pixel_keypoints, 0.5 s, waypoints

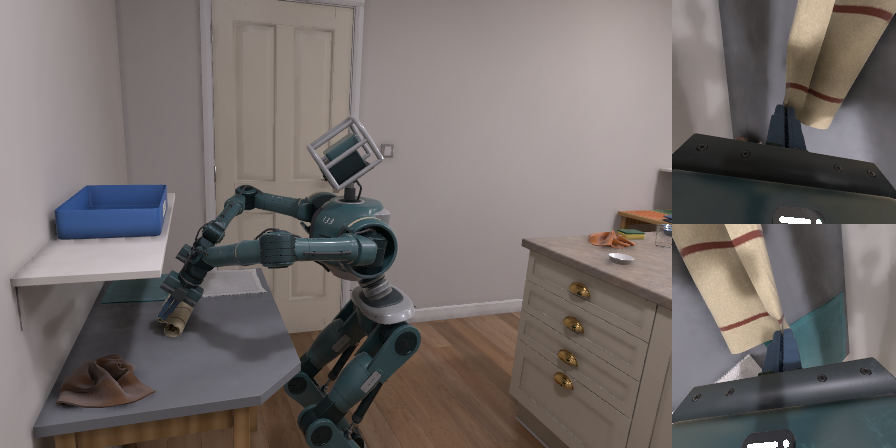R -534 196 1560, -60 79 10, -79 -57 -25, 2. L -502 263 1342, -60 79 11, 79 56 25, 2. Base. Camera 1426, 4 -97 -24

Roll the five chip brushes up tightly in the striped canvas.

R356556503339600503336597504 L345597503326648503321644505 B500500500
